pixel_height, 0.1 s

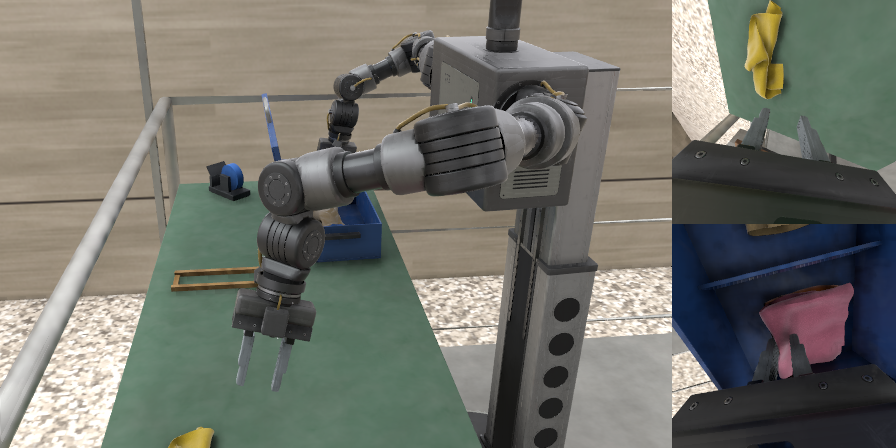R -16 727 1932, -19 98 -2, -97 -19 -14, 17. L -110 602 790, -23 93 -30, 96 26 7, 40. Base. Camera 786, 0 41 91, 100 0 0

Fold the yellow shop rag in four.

R332178060500500497500 L258378184 B500500500
